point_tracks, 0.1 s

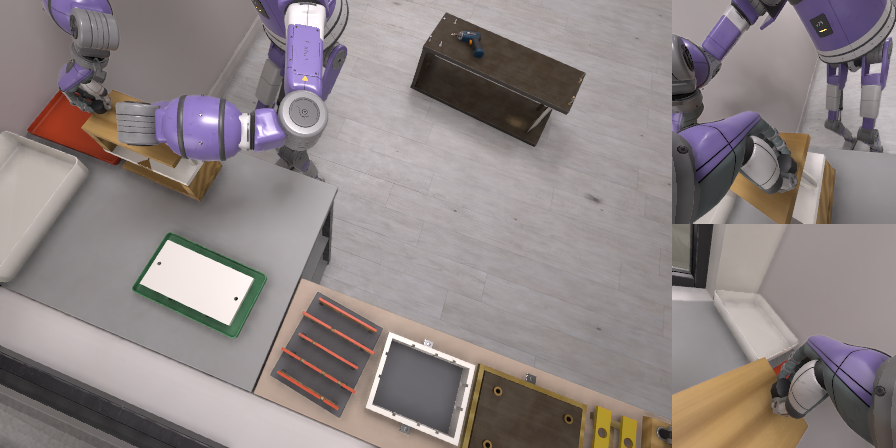R -583 -289 872, -3 35 93, -99 9 -7, 25, tips 15 26 125, 21 66 126, 4 67 125, -13 65 122. L -373 -206 847, -3 35 94, 32 89 -32, 26, tips 15 -26 125, 21 -67 126, 4 -67 125, -13 -67 122. Base. Camera 1721, 3 -35 -94
0: (63.5, 67.6, 0.759)
1: (106.5, 104.2, 0.873)
2: (87.3, 105.6, 0.870)
3: (0.015, 0.026, 0.125)
4: (0.021, 0.066, 0.126)
5: (0.004, 0.067, 0.125)
6: (-0.013, 0.065, 0.122)
10: (155.7, 103.0, 0.735)
11: (179.8, 144.4, 0.840)
12: (176.3, 128.8, 0.854)
13: (0.015, -0.026, 0.125)
14: (0.021, -0.067, 0.126)
15: (0.004, -0.067, 0.125)
16: (-0.013, -0.067, 0.122)
base: (0.000, 0.000, 0.000)

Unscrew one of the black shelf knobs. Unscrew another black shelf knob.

0: (63.5, 67.6, 0.759)
1: (103.4, 103.5, 0.874)
2: (90.4, 106.3, 0.870)
3: (0.016, 0.034, 0.123)
4: (0.020, 0.063, 0.125)
5: (0.004, 0.067, 0.124)
6: (-0.013, 0.063, 0.122)
10: (155.4, 102.9, 0.735)
11: (181.0, 142.3, 0.841)
12: (175.2, 130.8, 0.852)
13: (0.016, -0.037, 0.122)
14: (0.021, -0.061, 0.124)
15: (0.004, -0.067, 0.124)
16: (-0.013, -0.064, 0.122)
